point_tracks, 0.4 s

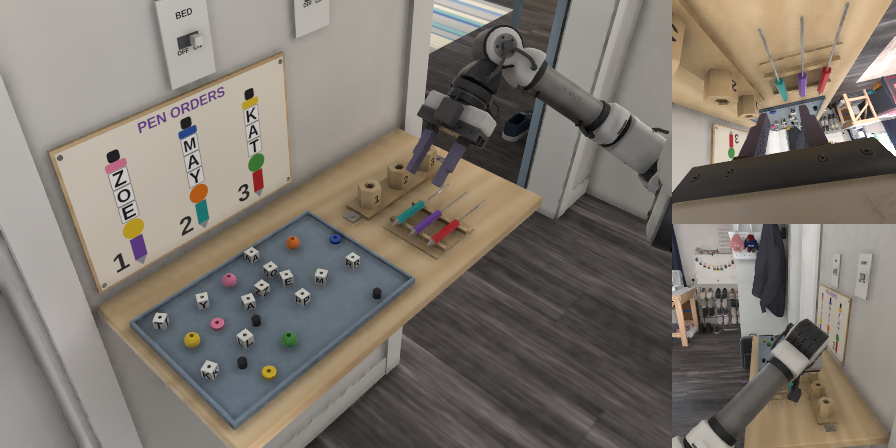R 145 -83 1010, -49 87 7, 72 45 -54, 42. Camera 670, -1 -76 -65
0: (463.1, 105.2, 1.002)
1: (410.5, 163.7, 1.027)
2: (440.9, 179.1, 0.994)

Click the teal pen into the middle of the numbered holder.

0: (453.9, 136.4, 1.023)
1: (406.2, 195.0, 1.044)
2: (428.2, 207.0, 1.019)
